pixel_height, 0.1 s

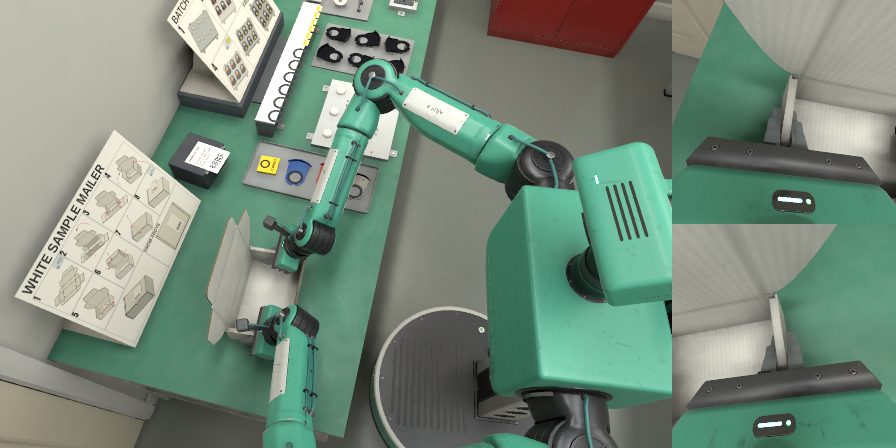R -147 1118 488, -59 80 10, 17 0 99, 9. L -185 1113 282, -61 79 10, 15 0 99, 10. Base. Camera 1143, 2 88 47, 100 -2 0

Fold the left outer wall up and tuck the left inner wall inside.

R268258016500500502498 L247338013500498500494 B500500500
